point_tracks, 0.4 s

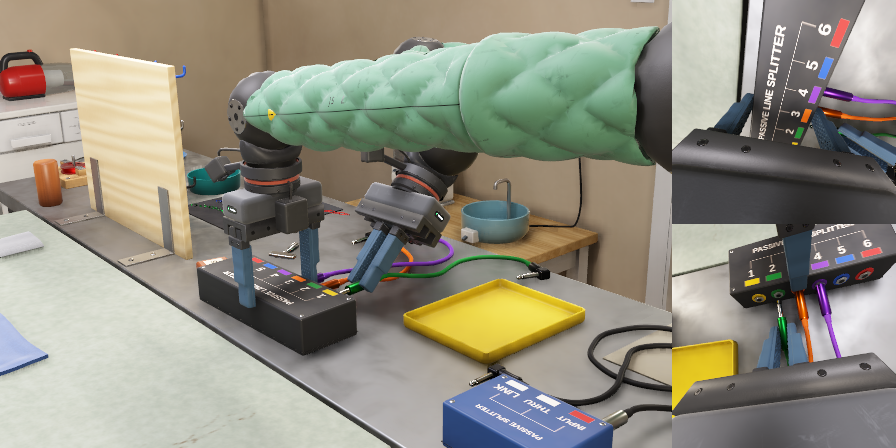R 35 67 1053, -51 83 -21, -65 -21 73, 11. L -67 73 1007, 4 95 31, 77 -23 60, 80. Camera 1286, -4 -95 -31
0: (410.8, 197.3, 1.078)
1: (371.6, 280.7, 1.041)
2: (354.6, 274.1, 1.064)
10: (271.7, 186.7, 0.970)
11: (311.2, 273.2, 1.037)
12: (242.8, 296.0, 0.977)

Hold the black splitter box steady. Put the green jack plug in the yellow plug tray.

0: (410.5, 189.0, 1.074)
1: (376.0, 273.6, 1.036)
2: (363.3, 270.0, 1.048)
10: (271.8, 186.3, 0.970)
11: (307.8, 274.1, 1.033)
12: (246.4, 294.4, 0.980)
